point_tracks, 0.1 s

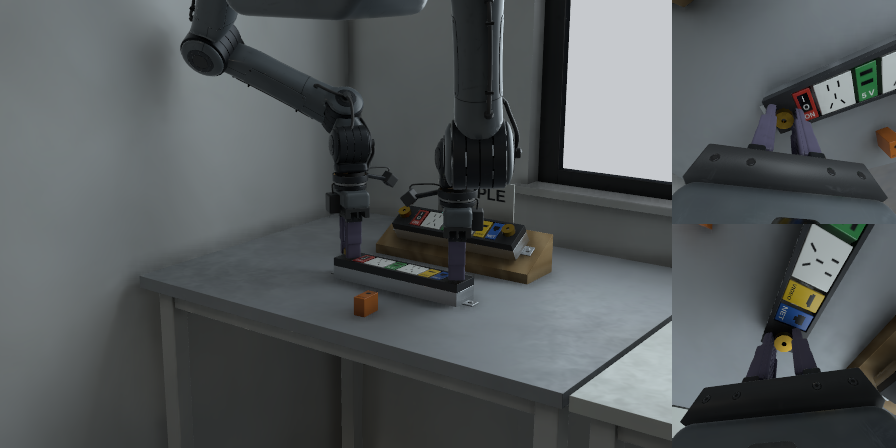R 218 84 1830, 2 97 25, 10 -25 96, 25. L 28 49 1979, 1 97 25, 28 24 -93, 24. Base. Camera 611, -1 -97 -26
0: (456.4, 205.0, 1.800)
1: (455.6, 273.3, 1.808)
2: (455.3, 266.0, 1.851)
10: (349.2, 188.3, 1.948)
11: (352.9, 251.3, 1.958)
12: (346.2, 245.3, 1.999)
base: (0.000, 0.000, 0.000)

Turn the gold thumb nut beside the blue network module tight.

0: (456.7, 204.9, 1.800)
1: (451.4, 272.0, 1.816)
2: (460.3, 266.6, 1.846)
10: (349.2, 188.3, 1.948)
11: (348.5, 250.7, 1.963)
12: (350.5, 245.8, 1.996)
